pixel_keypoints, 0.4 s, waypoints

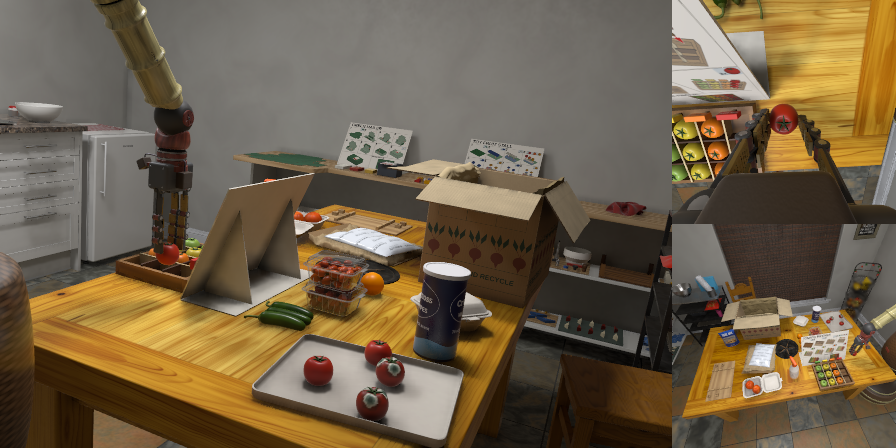R -375 40 1348, -10 97 21, -43 14 -89, 45. Base. Camera 1302, 11 -97 -22

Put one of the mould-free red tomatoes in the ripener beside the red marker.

R349439574354510570338516577
